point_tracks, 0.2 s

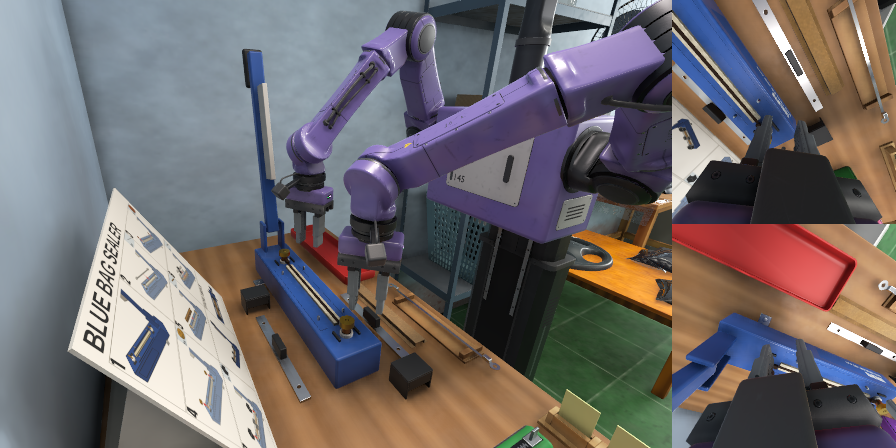R -61 33 771, -3 93 37, 90 19 -39, 34. L 51 128 560, -3 93 38, 97 12 -21, 34. Base. Camera 1231, 3 -93 -37
0: (308.4, 186.6, 0.726)
1: (298.2, 235.1, 0.781)
2: (318.9, 239.9, 0.760)
10: (371.1, 234.3, 0.515)
11: (381.9, 303.2, 0.554)
12: (350.0, 297.7, 0.566)
base: (0.000, 0.000, 0.000)

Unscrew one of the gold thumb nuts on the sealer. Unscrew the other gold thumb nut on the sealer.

0: (287.2, 188.5, 0.710)
1: (278.8, 237.6, 0.766)
2: (298.1, 243.4, 0.741)
10: (352.8, 237.1, 0.490)
11: (364.3, 311.5, 0.523)
12: (334.0, 301.0, 0.546)
